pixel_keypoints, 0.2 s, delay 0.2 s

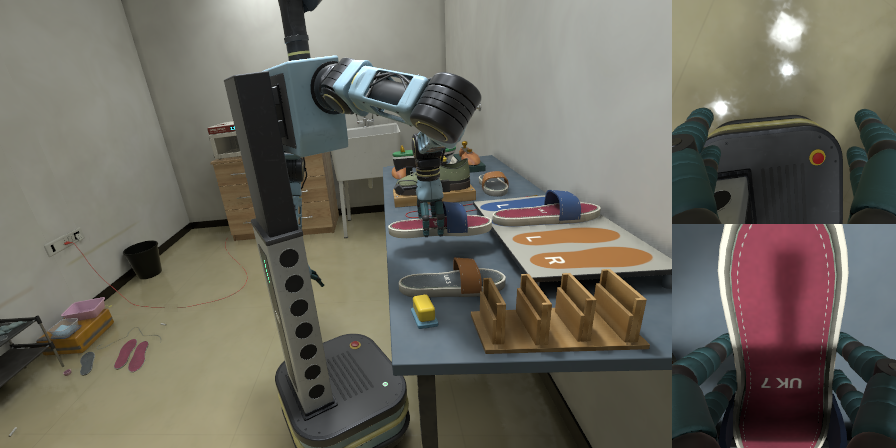R 262 2 995, 14 92 37, 8 -38 92, 74, tips 19 -45 131, 19 46 131, -19 47 131, -19 -47 131. L -126 269 1514, 18 77 61, 90 -37 21, 112, tips 19 66 131, 19 -66 131, -19 -66 131, -19 66 131. Base. Camera 1281, -14 -92 -37

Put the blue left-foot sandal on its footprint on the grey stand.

R611377489615449496609436483t500510500i500485500m500481500r500517500 L463564500 B500500500
